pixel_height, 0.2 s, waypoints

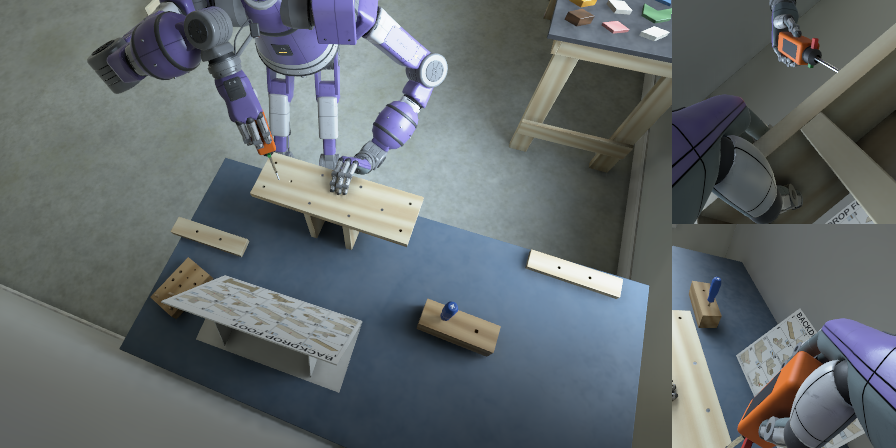R -223 762 572, 5 100 -4, 36 -5 -93, 35, tips 18 24 124, 22 74 126, 2 73 126, -12 60 120. L -78 1021 559, -37 2 -93, 15 99 -4, 12, tips 15 -32 124, 21 -60 125, 3 -58 125, -13 -56 121. Base. Camera 1194, -7 91 41, 100 8 0

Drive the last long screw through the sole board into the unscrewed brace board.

R271127416500496500485t504549474i498463485m502478492r501506502 L335190175499500500488t502449467i498527486m502515491r501506497
